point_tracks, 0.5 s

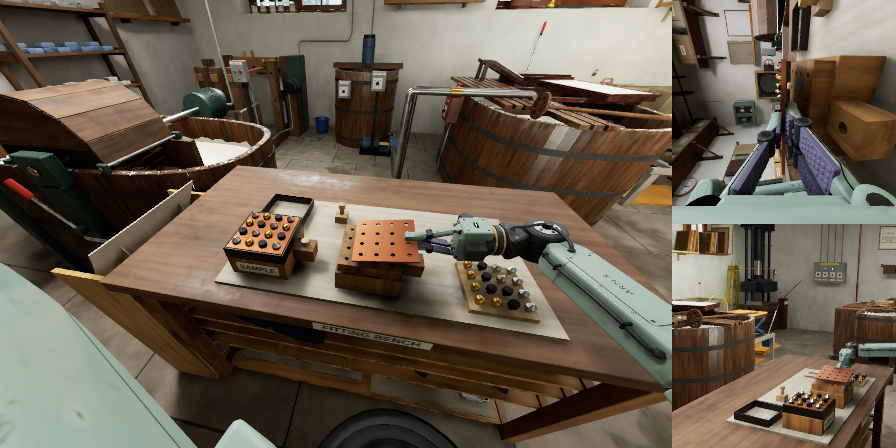R 172 34 506, -98 0 22, 13 78 62, 4. Base. Camera 485, 0 -77 -64
0: (469.9, 239.0, 0.480)
1: (411.6, 234.0, 0.499)
2: (410.7, 241.8, 0.513)
base: (0.000, 0.000, 0.000)

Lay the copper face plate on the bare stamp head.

0: (463.9, 251.4, 0.505)
1: (409.6, 243.3, 0.516)
2: (408.1, 249.4, 0.529)
